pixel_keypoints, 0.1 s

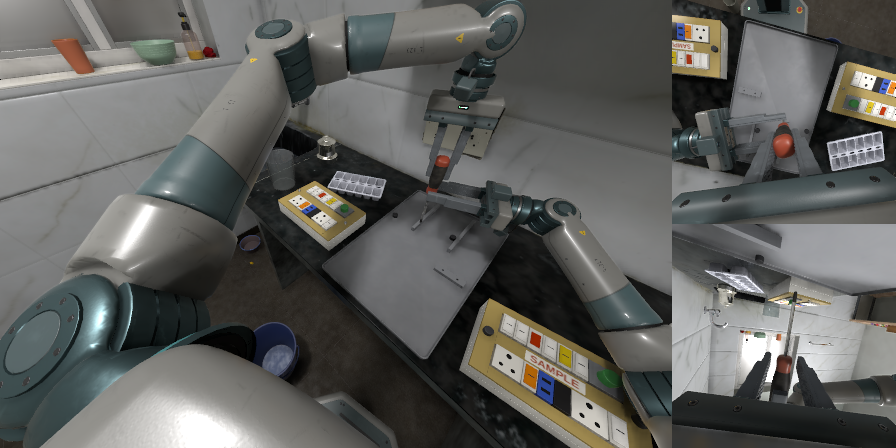R 251 -87 579, -92 -28 28, -40 66 -64, 46. L 247 -126 540, 0 70 71, -92 -28 28, 30. Base. Camera 1388, 0 -71 -71

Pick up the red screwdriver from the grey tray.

R647470504598441503595463502 L620344501592418498610423503 B500500500
